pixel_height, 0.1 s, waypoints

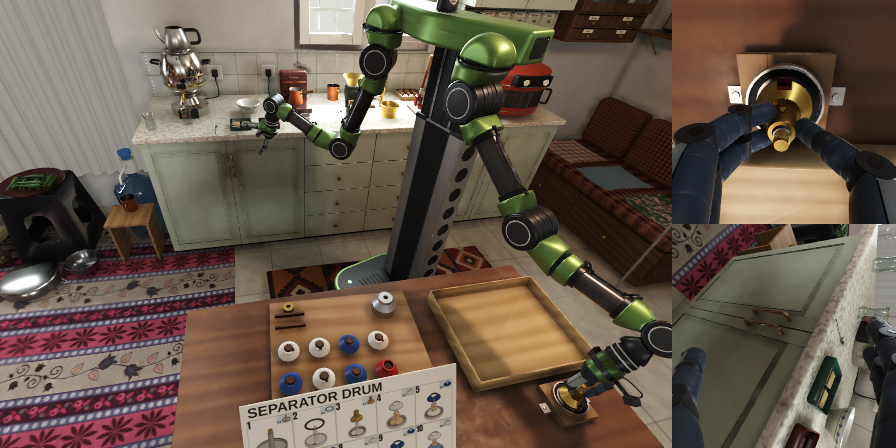R -359 750 1510, -74 62 26, -58 -79 20, 126, tips 0 -75 146, 12 74 147, -12 74 147. L 650 819 394, 3 100 4, -99 4 -14, 14, tips 0 17 145, 12 -15 146, -12 -15 146. Base. Camera 902, 4 64 77, 100 -6 0

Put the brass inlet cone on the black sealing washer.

R250139152500500500500i500500500m500500500 L577390075500500500487t500492497i500508497m500507497 B500500500
